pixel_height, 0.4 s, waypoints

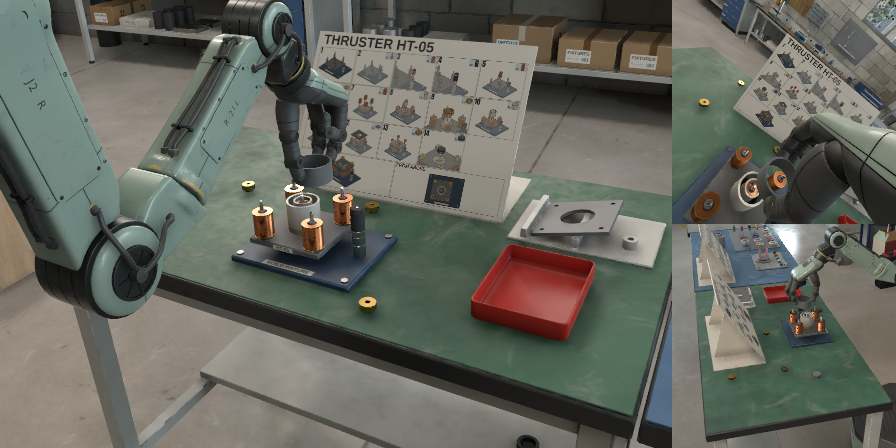R -58 408 969, 1 100 1, 50 -1 86, 54, tips 19 18 149, 31 90 150, 8 91 150, -13 51 67. Base. Camera 565, -2 47 88, 100 5 0

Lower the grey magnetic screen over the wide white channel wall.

R299173136500500501485t501511499i499495499m500495499r500499501 B500500500
